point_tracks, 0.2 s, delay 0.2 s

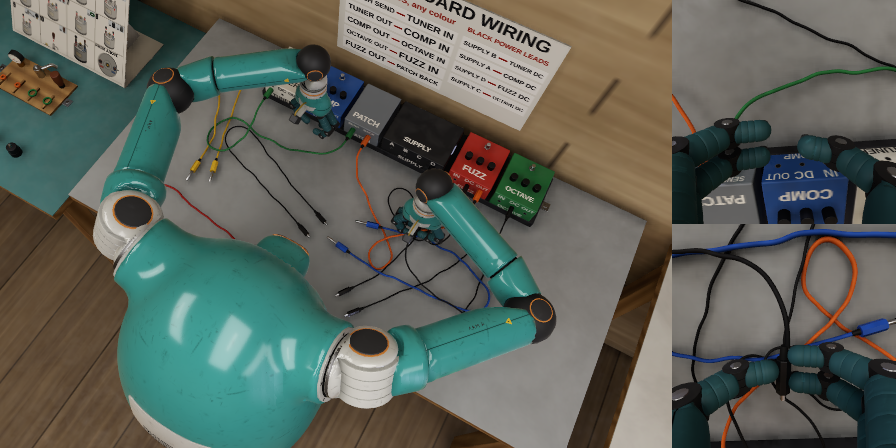R 186 22 1306, -3 41 91, -87 -46 18, 6, tips 0 -12 129, 12 11 130, -12 10 130. L -56 -239 1363, -4 40 92, -80 -56 20, 20, tips 0 19 130, 12 -18 131, -12 -18 131. Base. Camera 2087, 4 -40 -91
0: (423.3, 210.7, 1.196)
1: (419.4, 235.1, 1.303)
2: (409.4, 229.9, 1.308)
3: (0.000, -0.012, 0.129)
4: (0.012, 0.011, 0.130)
5: (-0.012, 0.010, 0.130)
10: (312.2, 95.5, 1.253)
11: (305.5, 121.0, 1.367)
12: (318.4, 129.5, 1.359)
13: (0.000, 0.019, 0.130)
14: (0.012, -0.018, 0.131)
15: (-0.012, -0.018, 0.131)
base: (0.000, 0.000, 0.000)

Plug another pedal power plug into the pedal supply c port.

0: (394.4, 181.6, 1.222)
1: (395.2, 208.9, 1.327)
2: (387.6, 205.5, 1.332)
3: (0.000, -0.008, 0.127)
4: (0.012, 0.007, 0.128)
5: (-0.012, 0.007, 0.128)
10: (312.2, 95.4, 1.253)
11: (305.4, 120.9, 1.367)
12: (318.4, 129.4, 1.359)
